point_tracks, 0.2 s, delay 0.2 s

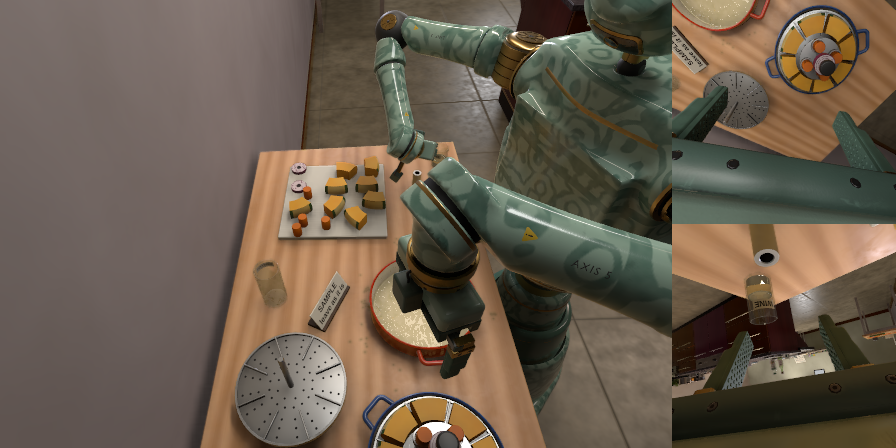R 240 -211 1160, 37 -11 92, -90 -28 33, 70. L 115 126 513, 6 66 74, 30 70 -65, 110. Base. Camera 867, -7 -66 -75
0: (411.2, 145.8, 1.049)
1: (435.0, 152.1, 1.145)
2: (404.3, 145.3, 1.175)
10: (438.1, 267.9, 0.423)
11: (451.2, 372.0, 0.471)
12: (405.3, 282.3, 0.555)
base: (0.000, 0.000, 0.000)

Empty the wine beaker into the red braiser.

0: (418.9, 135.2, 1.102)
1: (448.1, 146.1, 1.180)
2: (421.8, 135.0, 1.223)
10: (438.2, 267.7, 0.424)
11: (451.4, 371.9, 0.471)
12: (405.3, 282.3, 0.555)
